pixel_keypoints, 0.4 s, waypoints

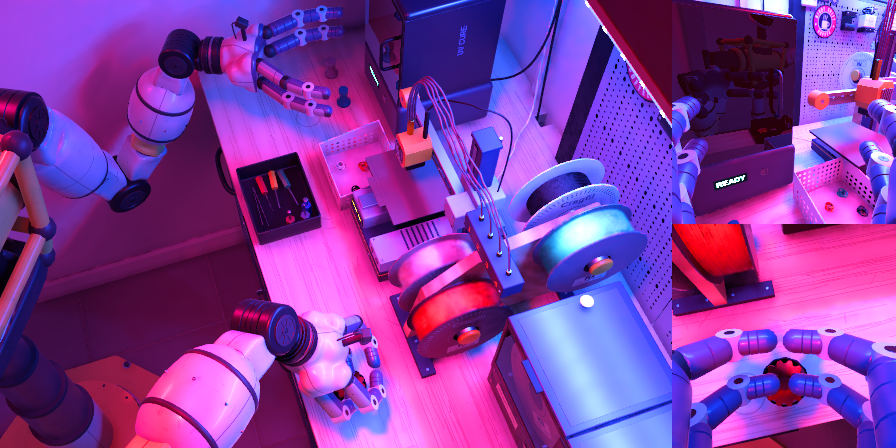R 59 298 1603, 52 39 76, 13 85 -52, 5, tips 29 -19 208, 29 12 208, -29 18 211, -29 -18 211. L -17 -360 1824, 99 7 -11, -12 85 -51, 202, tips 29 117 235, 29 -117 235, -29 -117 235, -29 117 235. Camera 1622, -3 -52 -86

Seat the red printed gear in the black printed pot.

R497707508528724507529738509t500499500i500500500m500493496r500507496 L438252500i500500500m500500500r500500500
